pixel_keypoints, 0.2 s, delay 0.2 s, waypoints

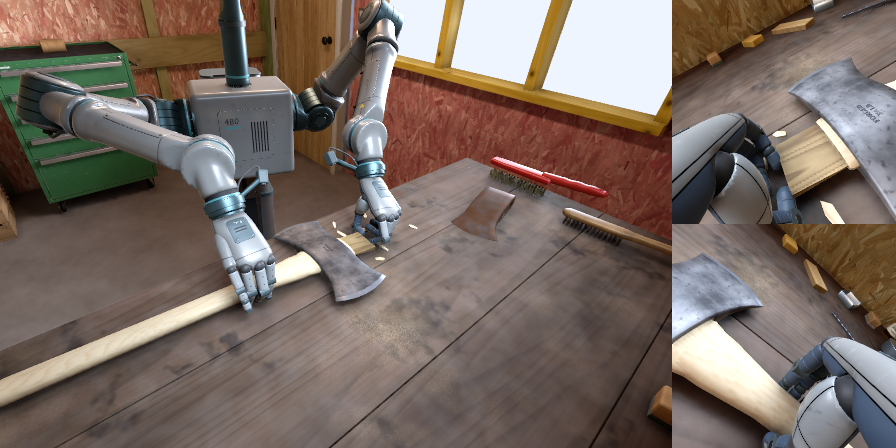R -133 107 632, -4 82 57, 61 47 -63, 35, tips 10 18 122, 21 69 123, 4 67 123, -12 67 119, -28 100 99. L 61 39 773, -26 87 43, -59 -49 64, 5, tips 16 -30 104, 18 -65 105, 6 -36 87, -8 -31 78, -18 -32 71. Camera 1437, 4 -82 -57

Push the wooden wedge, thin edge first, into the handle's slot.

R421503508422578499433597515t503542483i500475492m501490497r500493498l500500500 L541449489518521491529533487t504501501i500499501m500500499r500500500l500499500
